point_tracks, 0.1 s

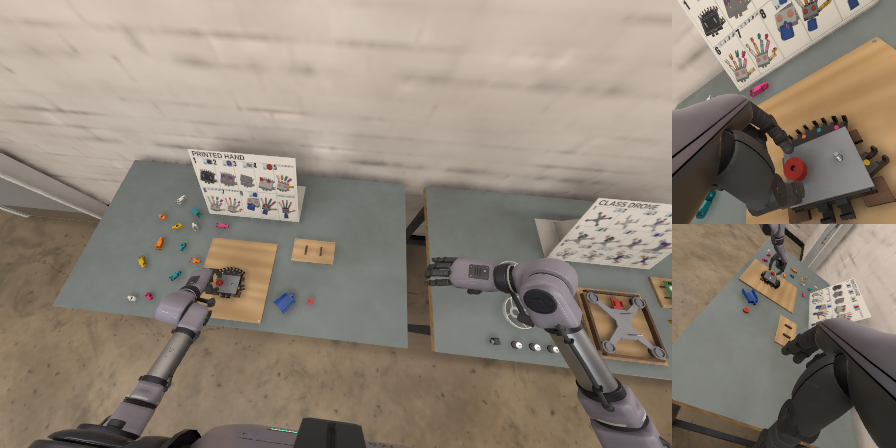R 318 172 628, 0 39 92, -96 -26 11, 96, tips 15 -12 123, 26 105 124, 5 106 125, -16 106 122, -40 102 103. L -460 225 863, 1 40 91, 12 91 -40, 19, tips 15 -23 124, 23 -70 126, 5 -44 74, -11 -40 66, -27 -38 60. Base. Camera 944, 0 -39 -92
0: (472.8, 277.3, 0.518)
1: (469.5, 290.4, 0.622)
2: (427.6, 278.3, 0.634)
3: (0.015, -0.012, 0.123)
4: (0.026, 0.105, 0.124)
5: (0.005, 0.106, 0.125)
6: (-0.016, 0.106, 0.122)
7: (-0.040, 0.102, 0.103)
10: (198.1, 275.5, 0.754)
11: (215.3, 286.6, 0.856)
12: (216.2, 276.3, 0.871)
13: (0.015, -0.023, 0.124)
14: (0.023, -0.070, 0.126)
15: (0.005, -0.044, 0.074)
16: (-0.011, -0.040, 0.066)
17: (-0.027, -0.038, 0.060)
base: (0.000, 0.000, 0.000)

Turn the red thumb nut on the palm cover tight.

0: (472.7, 277.2, 0.518)
1: (469.4, 290.4, 0.622)
2: (427.5, 278.3, 0.634)
10: (198.4, 276.2, 0.753)
11: (217.6, 286.2, 0.856)
12: (214.4, 277.2, 0.870)
16: (-0.011, -0.040, 0.065)
